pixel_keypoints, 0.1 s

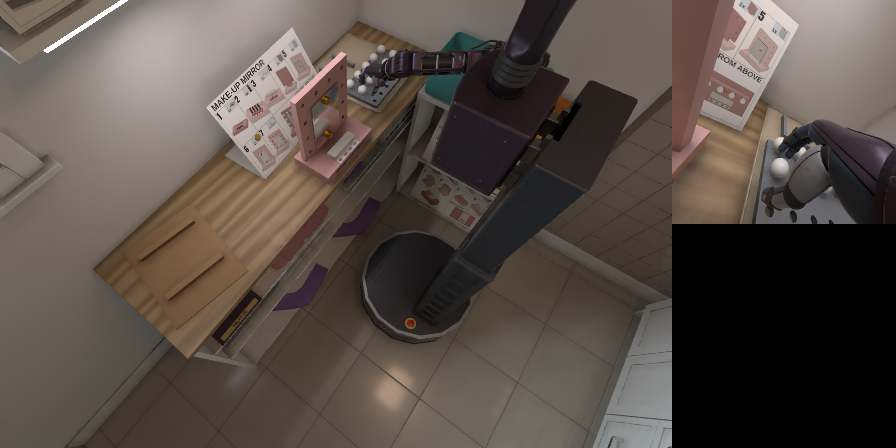R 116 -494 1247, -16 39 91, -62 -76 21, 46, tips 12 10 104, 20 69 105, 5 68 105, -8 34 55, -18 33 50. Base. Camera 1817, -4 -43 -90

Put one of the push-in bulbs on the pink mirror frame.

R536245521533298512523278521t500500500i500500500m500500500r499500500l500500500 B500500500
